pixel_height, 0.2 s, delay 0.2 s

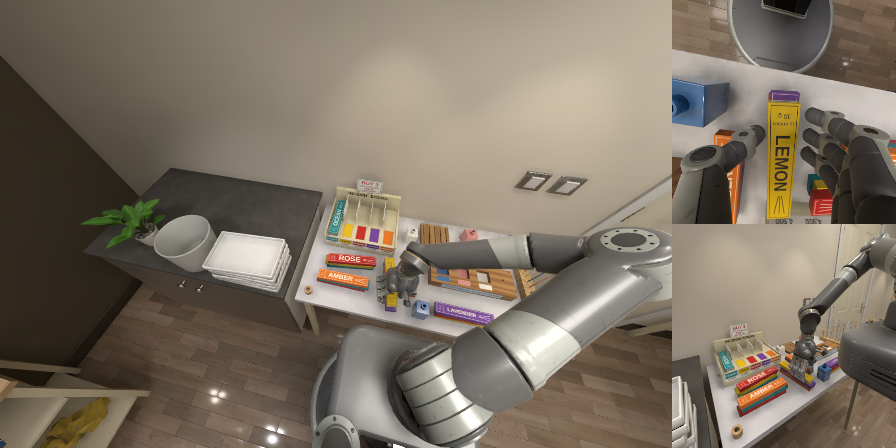R 225 881 322, -8 100 -4, -99 -8 10, 50, tips 0 -38 176, 30 36 178, 0 36 178, -30 36 178. Base. Camera 950, 0 80 61, 100 0 0

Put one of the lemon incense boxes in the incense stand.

R391293065500500500484t500507500i500493500m500493500r500493500 B500500500
